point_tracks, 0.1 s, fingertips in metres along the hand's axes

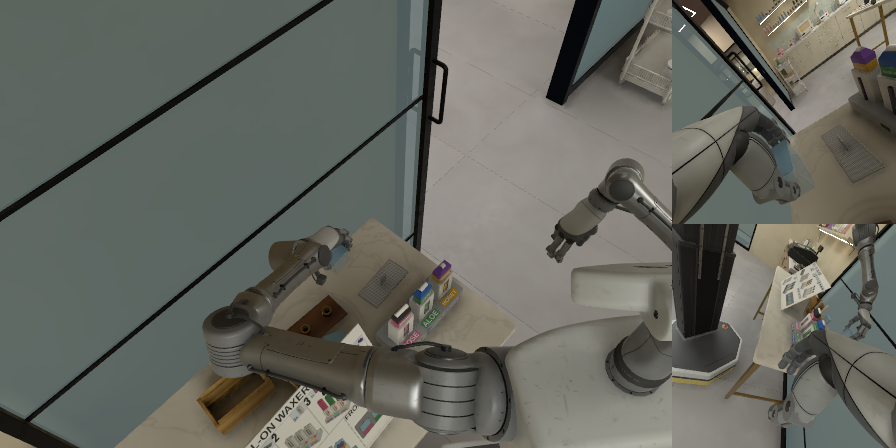R 592 64 1397, 11 55 83, -89 43 -17, 57, tips 13 14 134, 26 87 136, 7 87 135, -11 43 71. L 5 86 1499, 20 41 89, -59 77 -23, 55, tips 12 -13 134, 25 -83 135, 7 -84 135, -11 -46 60. Base. Camera 1438, -8 -57 -82
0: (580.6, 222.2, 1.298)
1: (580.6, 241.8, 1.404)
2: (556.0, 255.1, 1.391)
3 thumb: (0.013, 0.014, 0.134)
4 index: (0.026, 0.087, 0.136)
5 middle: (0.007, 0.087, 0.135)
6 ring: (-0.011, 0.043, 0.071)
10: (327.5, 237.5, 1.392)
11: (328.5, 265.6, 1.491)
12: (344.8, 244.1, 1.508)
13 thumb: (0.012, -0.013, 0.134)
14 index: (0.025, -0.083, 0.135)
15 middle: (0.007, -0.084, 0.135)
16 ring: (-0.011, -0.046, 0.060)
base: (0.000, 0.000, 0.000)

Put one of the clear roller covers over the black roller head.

0: (580.6, 222.2, 1.298)
1: (580.5, 241.8, 1.404)
2: (556.0, 255.0, 1.391)
3 thumb: (0.012, 0.014, 0.134)
4 index: (0.026, 0.087, 0.135)
6 ring: (-0.011, 0.044, 0.070)
10: (333.5, 233.4, 1.343)
11: (336.3, 260.8, 1.442)
12: (349.9, 243.2, 1.455)
13 thumb: (0.012, -0.026, 0.133)
14 index: (0.025, -0.077, 0.134)
15 middle: (0.006, -0.078, 0.134)
16 ring: (-0.011, -0.047, 0.060)
